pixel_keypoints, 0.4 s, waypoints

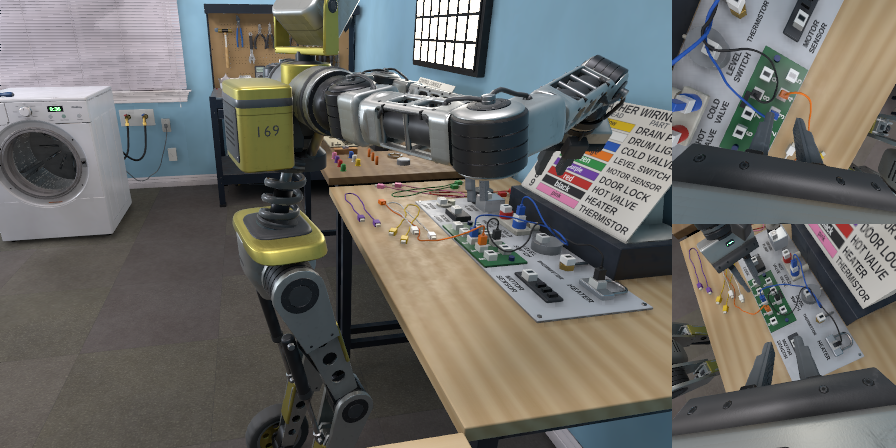R 407 -107 883, 4 53 85, 100 2 -6, 28. L 347 -67 1140, 5 99 9, -91 8 -42, 28. Base. Camera 515, 0 -92 -39

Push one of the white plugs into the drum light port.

R737348500 L624365522626436499630438519 B500500500
